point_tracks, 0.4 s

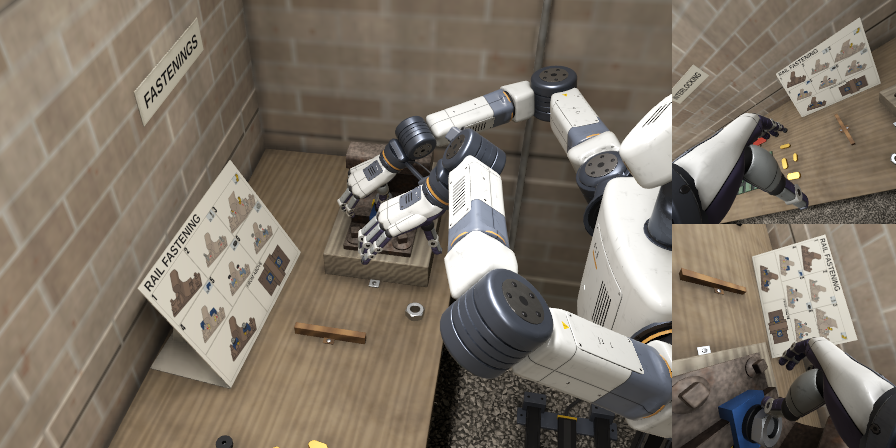R 64 -41 1634, -8 50 86, -92 30 -26, 55, tips 24 11 124, 24 81 125, 6 81 125, -10 40 66, -21 39 59. L 110 41 1187, 5 75 66, 100 0 -8, 96, tips 15 12 123, 21 -106 124, 4 -106 125, -13 -107 122, -28 -104 102. Base. Camera 1223, -6 -75 -66
0: (368.9, 176.1, 1.530)
1: (377.3, 200.5, 1.643)
2: (347.8, 210.1, 1.624)
3: (0.024, 0.011, 0.124)
4: (0.024, 0.081, 0.125)
5: (0.006, 0.081, 0.125)
6: (-0.010, 0.040, 0.066)
7: (-0.021, 0.039, 0.059)
10: (401.1, 191.8, 1.107)
11: (435.3, 247.2, 1.182)
12: (366.0, 247.1, 1.191)
13: (0.015, 0.012, 0.123)
14: (0.021, -0.106, 0.124)
15: (0.004, -0.106, 0.125)
16: (-0.013, -0.107, 0.122)
17: (-0.028, -0.104, 0.102)
base: (0.000, 0.000, 0.000)

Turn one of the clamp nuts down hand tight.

0: (378.1, 164.6, 1.562)
1: (384.6, 189.4, 1.675)
2: (357.8, 198.0, 1.656)
3: (0.012, 0.015, 0.124)
4: (0.024, 0.080, 0.125)
10: (400.5, 191.4, 1.109)
11: (434.9, 246.8, 1.183)
12: (365.6, 246.8, 1.193)
